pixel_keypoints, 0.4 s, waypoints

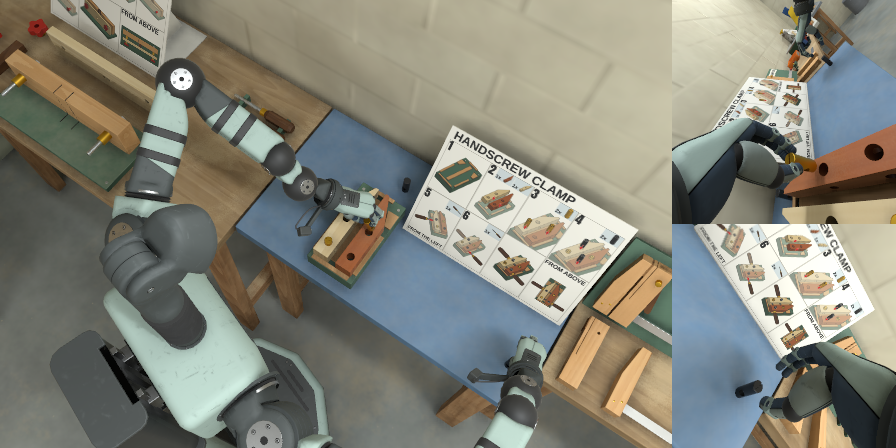R 379 279 1270, 10 36 93, 48 -83 27, 38, tips 13 14 104, 20 64 105, 6 65 105, -8 34 55. L 68 -8 1345, 27 32 91, -95 -3 30, 12, tips 13 -27 105, 20 -50 105, 6 -51 105, -8 -36 48. Base. Camera 2215, 0 -41 -91

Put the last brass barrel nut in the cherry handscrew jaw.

R697672516676709512686673515t500500500i500500500m500500500r500500500 L516468505525496503534496506t501493498i499504499m500502499r500500501 B500500499
